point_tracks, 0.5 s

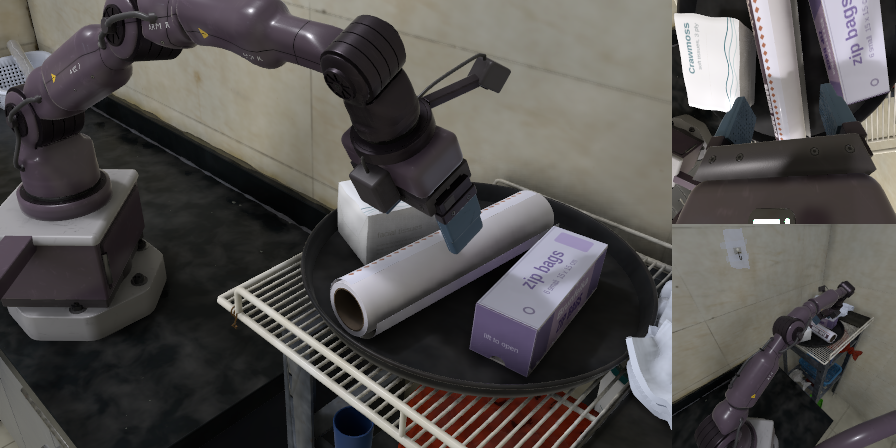R 85 -12 609, 36 60 72, 63 41 -66, 80. Camera 1447, 0 -85 -52
0: (387.3, 118.7, 0.523)
1: (389.5, 189.7, 0.642)
2: (466.4, 232.3, 0.576)

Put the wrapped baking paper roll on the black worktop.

0: (381.5, 175.2, 0.550)
1: (385.7, 232.8, 0.669)
2: (458.8, 278.0, 0.602)
